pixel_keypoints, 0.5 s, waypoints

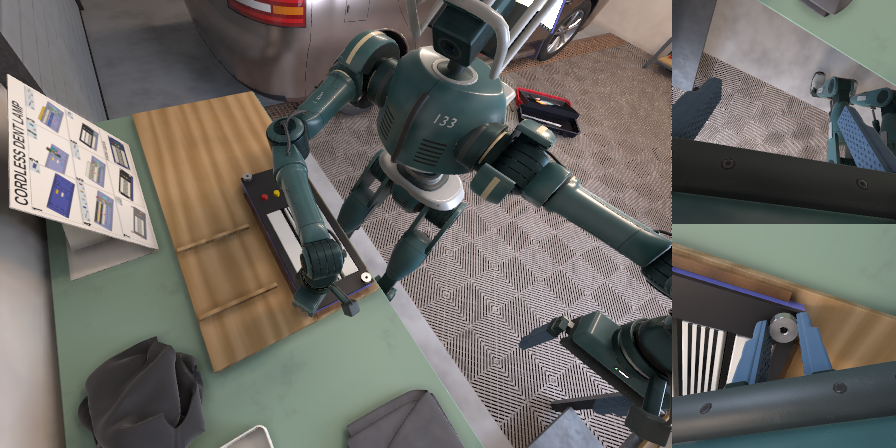R -50 177 701, -12 56 82, -49 68 -54, 25. L 343 223 464, -12 56 82, -69 -64 33, 110. Base. Camera 1564, 12 -56 -82

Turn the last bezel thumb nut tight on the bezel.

R481582500485617483469612517 L798694500 B500500500
